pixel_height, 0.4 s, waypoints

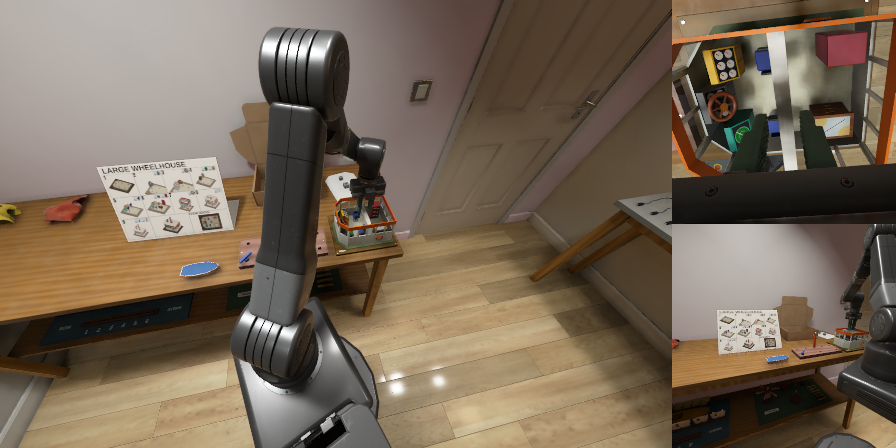R 104 579 578, 0 100 0, 99 0 17, 27. Base. Camera 716, 0 76 65, 100 0 0

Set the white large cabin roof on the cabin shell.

R358188157500545500500 B500500500
